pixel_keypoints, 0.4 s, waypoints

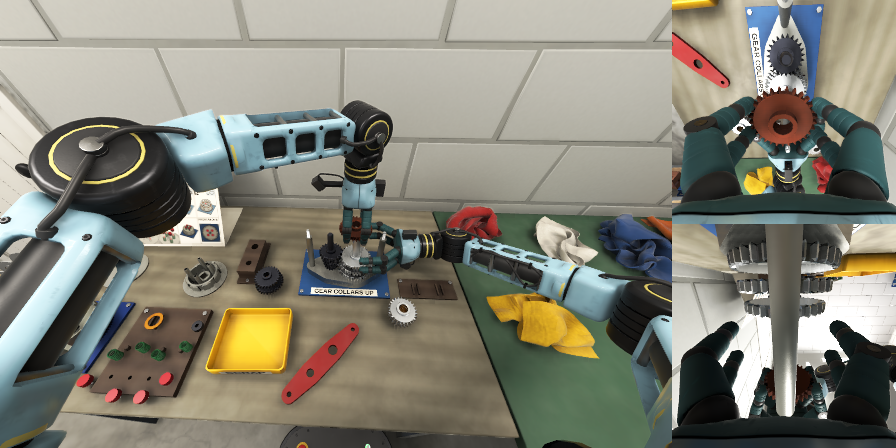R 71 59 569, -100 3 9, -5 70 -71, 94, tips 18 -55 132, 19 56 131, -19 56 131, -19 -56 131. L 44 5 510, 0 71 70, 8 -70 71, 57, tips 19 35 130, 19 -38 131, -19 -39 131, -19 37 131. Base. Head -2 45. Camera 561, 0 -71 -71

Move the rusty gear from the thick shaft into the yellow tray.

R612527474559514469564552508t500518489i500482489m500482490r500518491 L493454413500508418488538439t499474493i500540487m500543486r500459486 B500500500
